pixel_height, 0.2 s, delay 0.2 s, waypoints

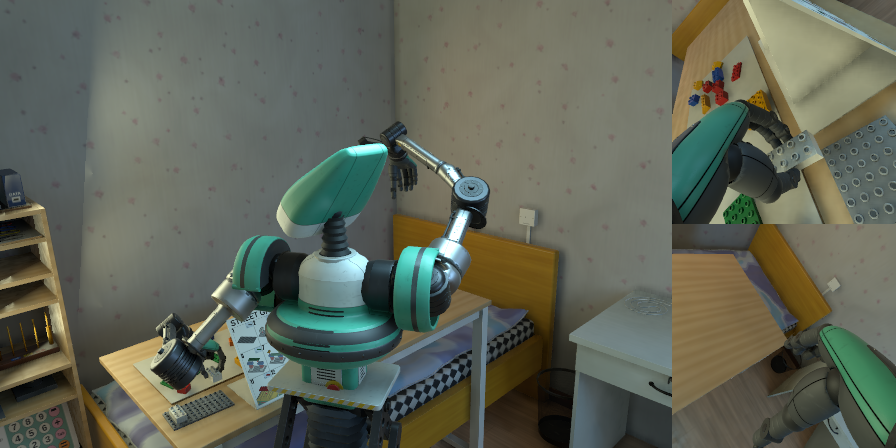R 183 383 1691, 0 100 0, 36 0 93, 96, tips 15 -12 123, 21 106 124, 4 106 125, -13 107 122, -28 104 102. L -437 908 1524, 1 100 1, -78 1 -63, 26, tips 14 -27 124, 24 -68 125, 7 -68 125, -10 -42 56, -22 -42 51. Base. Camera 971, -1 27 96, 100 4 0

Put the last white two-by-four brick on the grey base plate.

R397191587500500500500 L214384060499503499485t502475491i498513496m499513495r500500500l501501501 B500500500
